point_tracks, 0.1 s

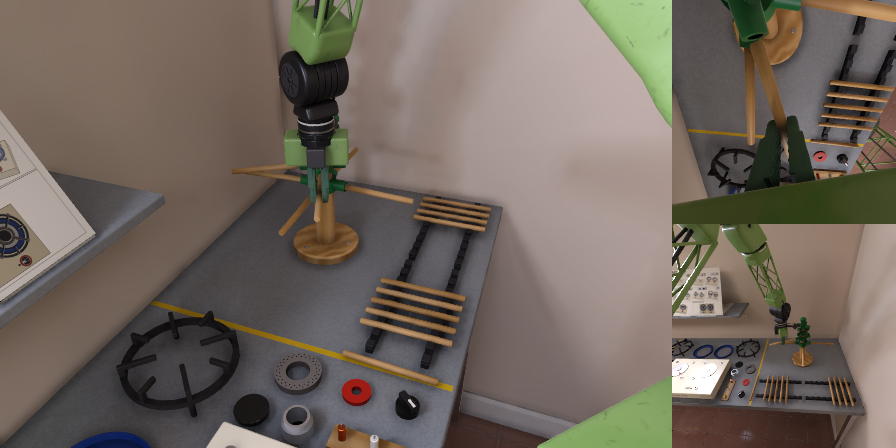R -31 -41 971, 2 84 54, 100 -1 -3, 10. Base. Camera 688, -3 -84 -54
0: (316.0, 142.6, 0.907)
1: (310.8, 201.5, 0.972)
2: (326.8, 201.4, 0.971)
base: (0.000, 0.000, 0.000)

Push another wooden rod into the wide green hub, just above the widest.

0: (316.5, 141.3, 0.911)
1: (313.9, 200.1, 0.976)
2: (324.5, 199.9, 0.975)
